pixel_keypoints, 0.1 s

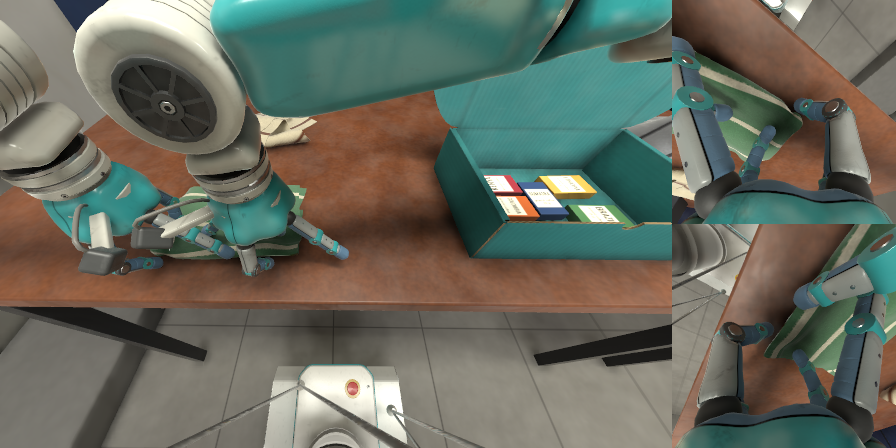R -85 29 307, 0 54 84, 19 -83 53, 35, tips 0 -24 123, 93 0 111, 0 24 123, -95 0 109. L -233 28 306, 0 55 83, -19 82 -54, 34, tips 0 24 123, 96 0 108, 0 -24 123, -94 0 111. Base. Head 0 52. Camera 287, 0 -61 -79

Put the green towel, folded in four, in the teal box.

R408445511430561504445505511t500500500i503500497m500500500r498500498 L251442510318558508342507507t500500500i500500500m500500500r496500496 B500500500
